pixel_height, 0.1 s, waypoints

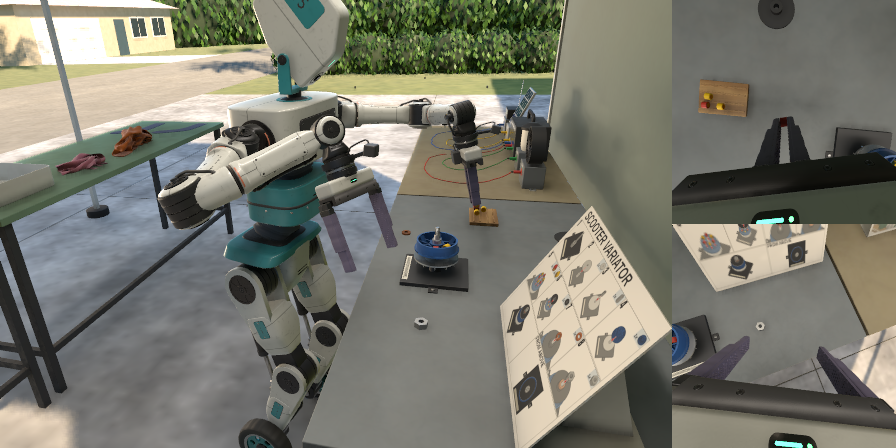R 56 435 848, 31 91 -28, -67 0 -74, 126. L 394 498 1294, 21 98 -5, -1 -5 -100, 13. Base. Camera 625, -1 40 92, 100 3 0

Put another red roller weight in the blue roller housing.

R370252189500499500500 L469201136500493506487 B500500500
